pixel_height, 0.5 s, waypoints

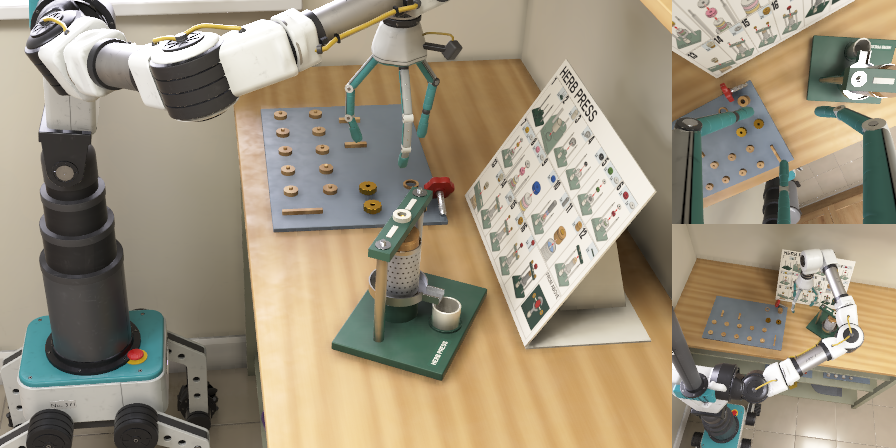R 105 828 1491, 0 100 0, -77 0 -64, 103, tips 0 -57 200, 50 29 199, -52 30 200. Base. Camera 1025, 1 55 83, 100 -2 0

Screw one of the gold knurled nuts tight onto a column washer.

R380164120501455500457t500524500i481489500m519488500 B500500500
